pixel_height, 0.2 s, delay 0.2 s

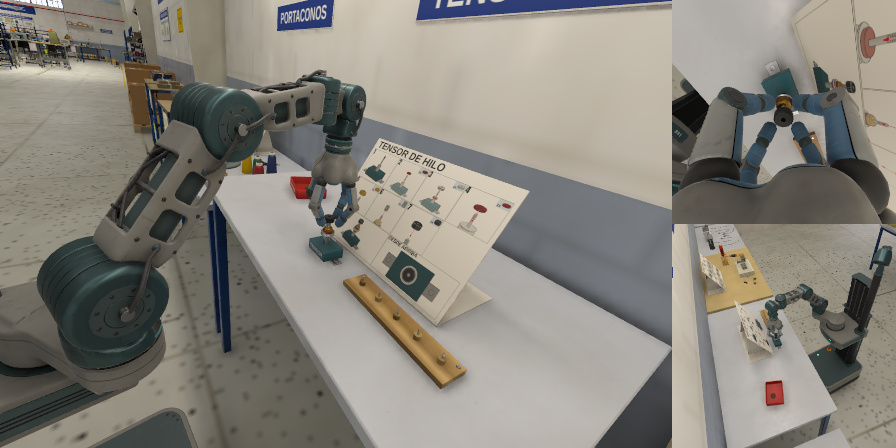R 22 313 673, 0 100 0, 80 0 -60, 38, tips 0 -29 157, 28 0 157, 0 29 157, -29 0 157. Base. Camera 415, 5 44 90, 99 -12 0

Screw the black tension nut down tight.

R329215102500399500501t500500500i500500500m500501500r501500500 B500500500
